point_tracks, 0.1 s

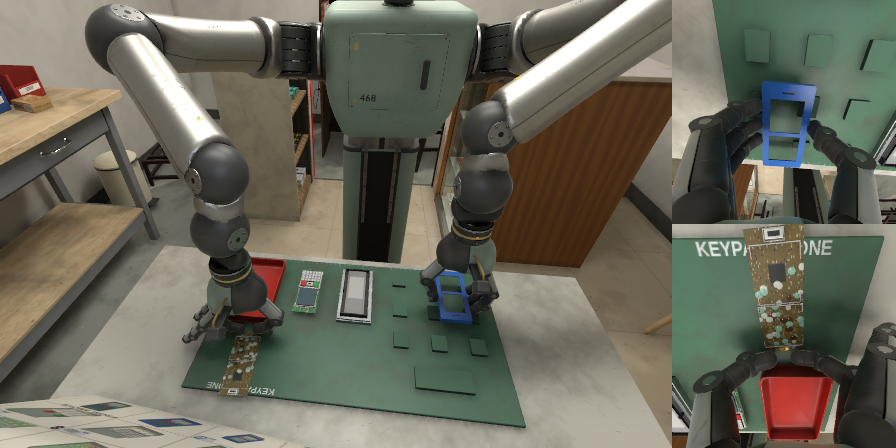R -153 189 616, 1 78 62, -100 -2 4, 13, tips 0 -16 129, 23 99 132, 0 14 130, -23 97 134. L 216 132 640, 4 79 61, -99 -5 12, 49, tips 0 36 145, 23 -31 147, 0 -31 147, -23 -31 147. Base. Camera 543, 0 -79 -62
0: (235.3, 284.6, 0.541)
1: (257.3, 330.7, 0.615)
2: (238.7, 330.1, 0.616)
3: (0.000, -0.016, 0.129)
4: (0.023, 0.099, 0.132)
5: (0.000, 0.014, 0.130)
6: (-0.023, 0.097, 0.134)
10: (465.9, 245.7, 0.566)
11: (433.7, 293.6, 0.644)
12: (472.8, 296.2, 0.636)
13: (0.000, 0.036, 0.145)
14: (0.023, -0.031, 0.147)
15: (0.000, -0.031, 0.147)
16: (-0.023, -0.031, 0.147)
base: (0.000, 0.000, 0.000)

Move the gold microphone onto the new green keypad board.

0: (234.8, 285.3, 0.542)
1: (256.6, 331.5, 0.616)
2: (238.3, 330.8, 0.617)
4: (0.023, 0.104, 0.128)
5: (0.000, 0.015, 0.130)
6: (-0.023, 0.101, 0.130)
10: (465.9, 245.8, 0.566)
11: (437.9, 294.0, 0.643)
12: (468.5, 296.1, 0.637)
13: (0.000, 0.028, 0.144)
14: (0.023, -0.027, 0.146)
15: (0.000, -0.027, 0.146)
16: (-0.023, -0.027, 0.146)
